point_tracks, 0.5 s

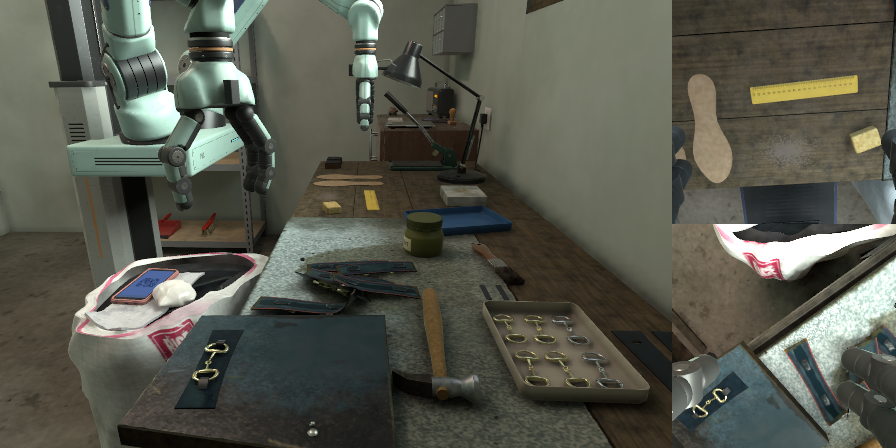R -167 -55 667, 1 95 32, 69 -24 68, 99, tips 0 -65 177, 15 56 178, -15 56 178. L 83 -300 1290, 1 95 32, -7 32 -95, 152, tips 0 92 177, 15 -91 178, -15 -91 178. Camera 357, -1 -95 -32
0: (215.1, 102.9, 0.629)
1: (186.7, 193.7, 0.627)
2: (255.2, 179.0, 0.708)
3: (0.000, -0.065, 0.177)
4: (0.015, 0.056, 0.178)
5: (-0.015, 0.056, 0.178)
10: (364.1, 75.5, 1.251)
11: (363.6, 122.4, 1.208)
12: (364.0, 116.4, 1.371)
13: (0.000, 0.092, 0.177)
14: (0.015, -0.091, 0.178)
15: (-0.015, -0.091, 0.178)

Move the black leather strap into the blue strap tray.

0: (205.1, 131.0, 0.552)
1: (182.6, 227.7, 0.574)
2: (245.4, 218.5, 0.607)
3: (0.000, -0.048, 0.177)
4: (0.015, 0.034, 0.160)
5: (-0.015, 0.034, 0.160)
10: (364.1, 75.4, 1.251)
11: (363.6, 122.4, 1.208)
12: (364.0, 116.4, 1.371)
